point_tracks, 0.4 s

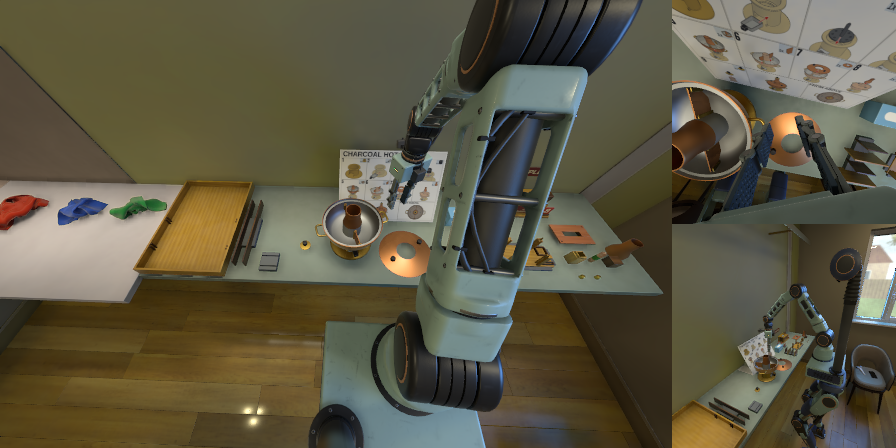R 210 -80 760, 0 58 82, 90 -36 25, 41. Base. Camera 1493, 0 -58 -81
0: (406.0, 172.5, 0.662)
1: (389.4, 202.4, 0.752)
2: (404.3, 196.4, 0.768)
base: (0.000, 0.000, 0.000)

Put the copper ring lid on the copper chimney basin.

0: (427.3, 195.0, 0.676)
1: (409.0, 222.3, 0.765)
2: (422.4, 215.0, 0.783)
